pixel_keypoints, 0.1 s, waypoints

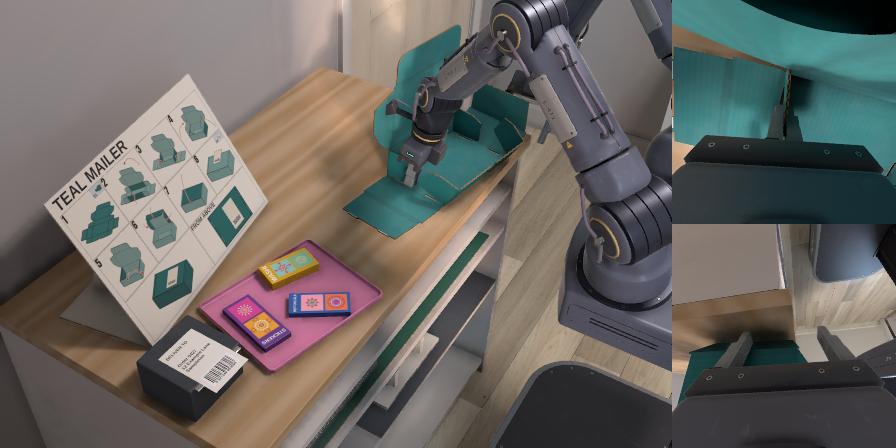R 405 -206 1801, -36 92 15, 80 38 -46, 95. L 155 -93 1686, -18 66 73, 55 -54 63, 2. Base. Camera 1040, 0 -76 -65

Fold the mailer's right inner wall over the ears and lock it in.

R702282501658347500704372501 L590375506577437504573442506 B500500500
